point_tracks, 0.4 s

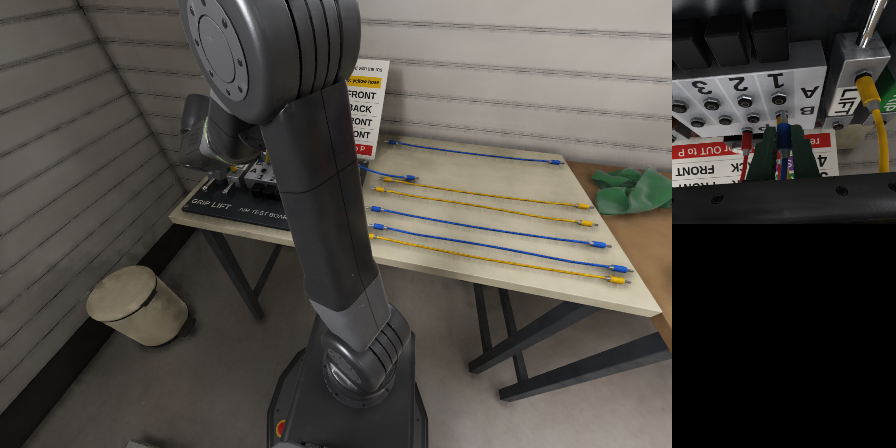R -218 -189 705, 15 6 99, -97 -17 16, 13. Base. Head 13 48. Camera 506, 0 -67 -74
0: (234.2, 139.3, 0.586)
1: (262.9, 156.6, 0.702)
2: (252.0, 155.0, 0.707)
base: (0.000, 0.000, 0.000)
head: (0.228, 0.839)

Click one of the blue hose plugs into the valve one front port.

0: (234.5, 140.7, 0.588)
1: (261.0, 157.4, 0.704)
2: (254.3, 156.5, 0.708)
